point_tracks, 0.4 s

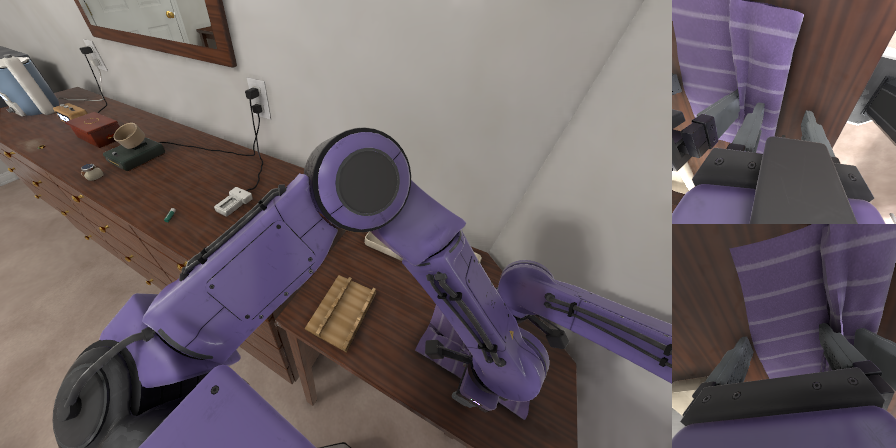R 329 249 622, 2 69 73, -55 62 -57, 94. L 257 312 544, 9 60 80, -55 70 -46, 55. Base. Camera 631, 0 -71 -71
0: (503.6, 309.0, 0.534)
1: (486.9, 313.3, 0.654)
2: (474.4, 356.0, 0.589)
10: (486.6, 370.9, 0.449)
11: (459.1, 400.2, 0.527)
12: (471.6, 363.6, 0.562)
base: (0.000, 0.000, 0.000)

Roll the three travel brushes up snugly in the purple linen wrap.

0: (505.1, 306.1, 0.537)
1: (487.9, 311.6, 0.655)
2: (476.1, 352.5, 0.592)
10: (486.2, 370.2, 0.453)
11: (458.6, 399.8, 0.530)
12: (470.9, 363.6, 0.565)
